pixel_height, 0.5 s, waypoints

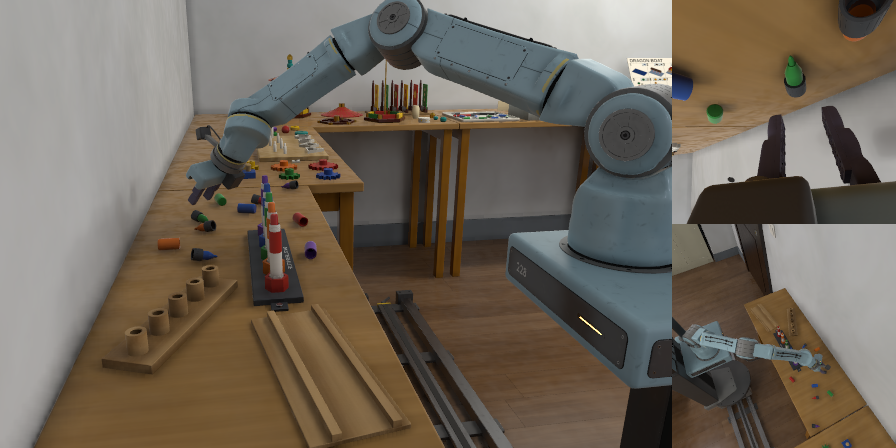R -265 304 1152, -53 79 31, -51 0 -86, 33. Base. Camera 361, 0 30 95, 100 0 0

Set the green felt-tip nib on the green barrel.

R201211018498501498500 B500500500
